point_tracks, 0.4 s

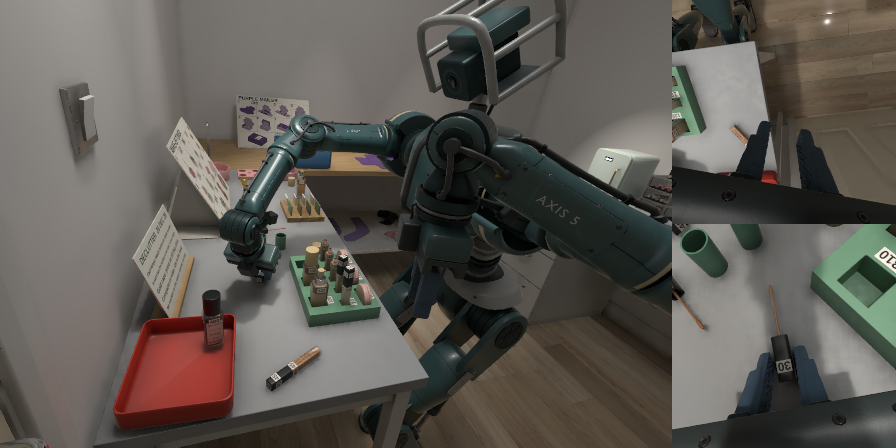R -181 120 831, 3 54 84, 97 19 -15, 23. L 110 99 449, -11 89 44, -5 43 -90, 28. Base. Camera 1305, 11 -90 -43
0: (249.4, 248.5, 0.730)
1: (252.7, 270.3, 0.834)
2: (269.3, 274.0, 0.828)
10: (440.4, 215.9, 0.396)
11: (421.4, 310.3, 0.427)
12: (415.2, 287.1, 0.470)
base: (0.000, 0.000, 0.000)

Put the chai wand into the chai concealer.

0: (249.3, 248.6, 0.731)
1: (254.5, 270.8, 0.834)
2: (267.2, 273.7, 0.829)
10: (440.8, 216.0, 0.396)
11: (421.4, 310.3, 0.427)
12: (415.3, 287.0, 0.470)
